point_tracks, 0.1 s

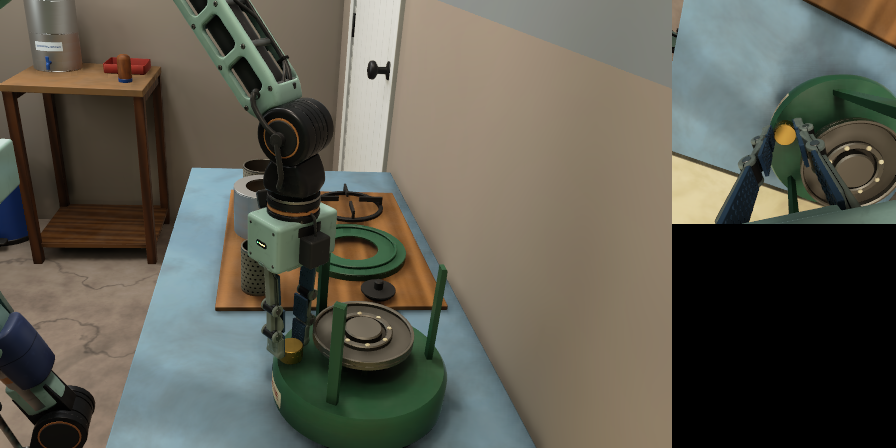R -63 147 772, -7 90 44, 71 -26 65, 30. Base. Camera 568, 7 -90 -44
0: (290.7, 254.9, 0.720)
1: (273.1, 341.0, 0.756)
2: (301.7, 326.4, 0.789)
base: (0.000, 0.000, 0.000)

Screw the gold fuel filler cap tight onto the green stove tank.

0: (289.8, 255.5, 0.720)
1: (270.5, 345.7, 0.748)
2: (302.3, 323.2, 0.796)
